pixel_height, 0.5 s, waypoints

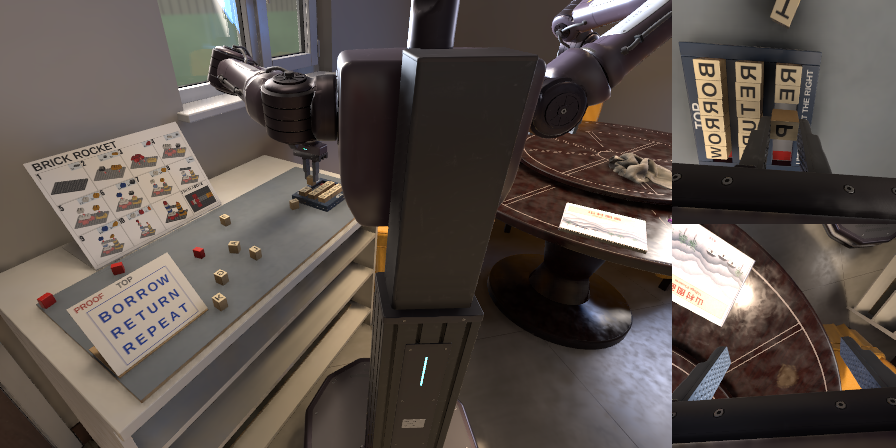R 604 304 967, 0 100 0, -100 0 -3, 110. L -89 501 1097, 0 100 0, -82 0 58, 25. Base. Camera 582, -1 53 85, 100 1 0

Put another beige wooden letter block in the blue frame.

R551128279500500500500 L311176080500497500475 B500500500
